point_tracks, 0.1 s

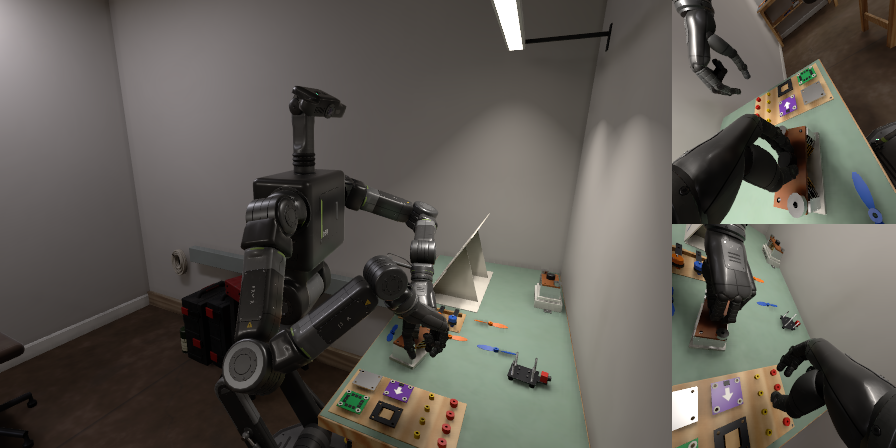R 188 278 790, 1 97 25, 94 -9 32, 30, tips 15 24 124, 24 70 125, 6 69 125, -10 40 66, -21 39 60. L 212 295 993, 0 97 25, 23 -24 94, 17, tips 18 -27 125, 24 -58 125, 7 -61 125, -10 -43 56, -22 -42 51. Base. Camera 1463, 0 -97 -25
0: (424.1, 299.9, 0.760)
1: (410.9, 352.4, 0.782)
2: (430.8, 347.7, 0.798)
3: (0.015, 0.024, 0.124)
4: (0.024, 0.070, 0.125)
5: (0.006, 0.069, 0.125)
6: (-0.010, 0.040, 0.066)
7: (-0.021, 0.039, 0.060)
10: (414.6, 289.9, 0.963)
11: (412.2, 326.6, 1.011)
12: (411.8, 333.7, 0.976)
13: (0.018, -0.027, 0.125)
14: (0.024, -0.058, 0.125)
15: (0.007, -0.061, 0.125)
16: (-0.010, -0.043, 0.056)
17: (-0.022, -0.042, 0.051)
base: (0.000, 0.000, 0.000)

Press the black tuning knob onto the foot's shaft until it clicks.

0: (424.0, 299.9, 0.760)
1: (411.0, 352.3, 0.782)
2: (430.8, 347.6, 0.798)
6: (-0.010, 0.040, 0.065)
10: (414.9, 289.8, 0.963)
11: (412.4, 327.7, 1.005)
12: (412.2, 332.3, 0.982)
13: (0.018, -0.028, 0.125)
14: (0.025, -0.058, 0.125)
15: (0.006, -0.061, 0.125)
